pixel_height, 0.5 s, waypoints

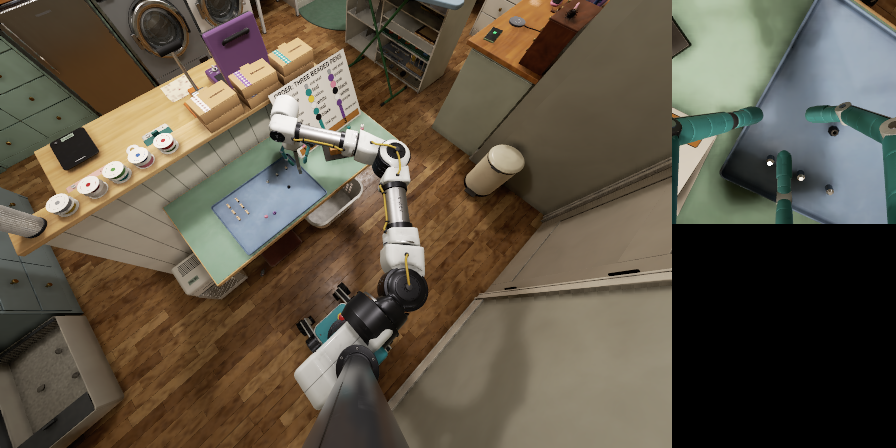R -161 852 598, 0 100 0, -74 1 -68, 46, tips 0 -29 199, 26 15 200, -25 15 199. Base. Camera 951, 0 93 36, 100 0 0

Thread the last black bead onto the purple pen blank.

R286182048500500500499t500501500i500499500m500500500 B500500500
